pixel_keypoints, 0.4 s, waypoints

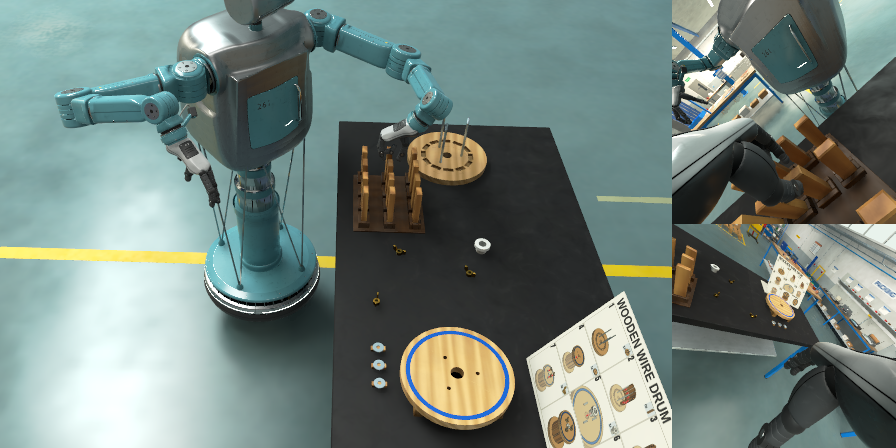R -338 -88 1600, -2 72 69, 69 51 -51, 96, tips 15 -12 123, 21 106 124, 4 106 125. L 162 -197 1875, -3 72 69, 100 3 1, 16, tips 15 -25 125, 15 -68 125, 6 -44 74. Base. Camera 2157, 2 -72 -69

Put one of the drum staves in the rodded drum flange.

R359389500 L557359508561409507546408507t500500500i500500500m500500500 B500500500
